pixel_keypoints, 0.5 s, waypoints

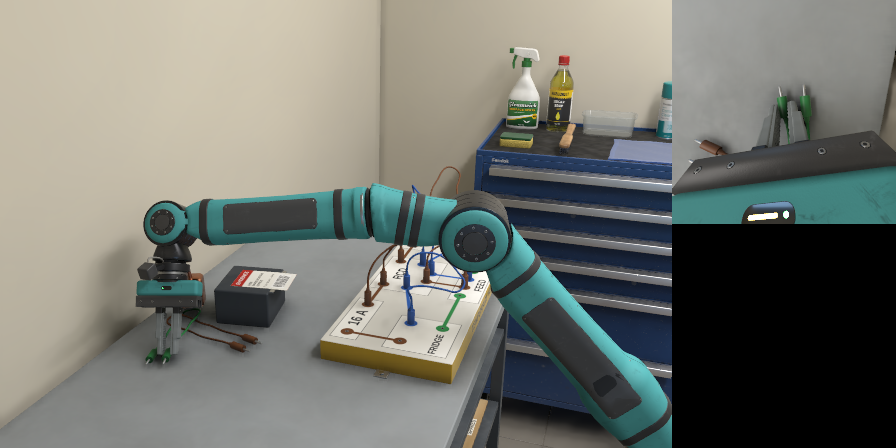R -304 224 1342, 0 99 -14, -100 0 4, 12. Base. Camera 703, -1 -93 -35

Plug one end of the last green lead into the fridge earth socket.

R327494426323600440310597438 B500500500
